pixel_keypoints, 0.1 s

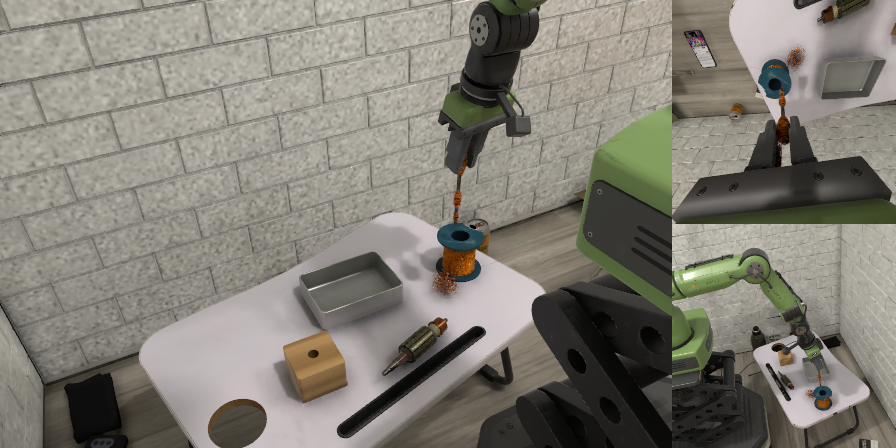R 194 -100 854, -7 66 74, -85 35 -39, 19. Camera 900, -7 -83 -56

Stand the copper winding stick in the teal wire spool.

R648315522633405515623412524
